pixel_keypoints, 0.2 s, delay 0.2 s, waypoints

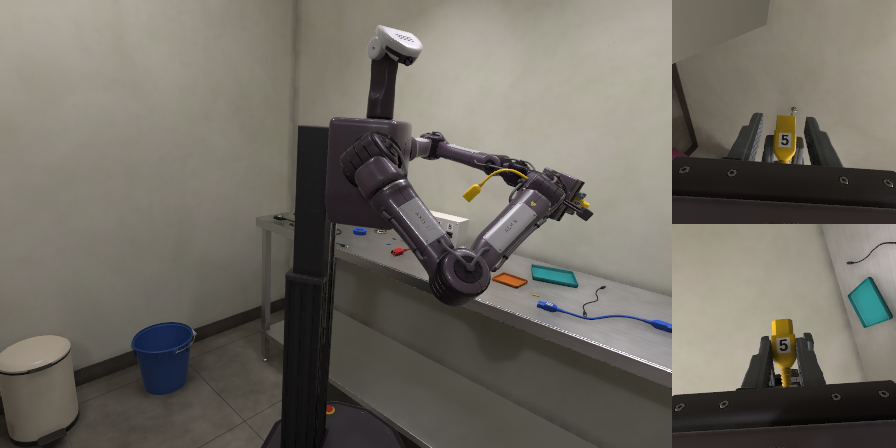R 636 -58 1035, 76 10 64, -38 87 32, 25. L 659 -59 1073, 41 48 -78, 37 -87 -34, 44. Base. Camera 506, 6 -96 -26

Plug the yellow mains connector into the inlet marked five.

R718456499737462504733471495 L694437525731451528719481534 B500500500
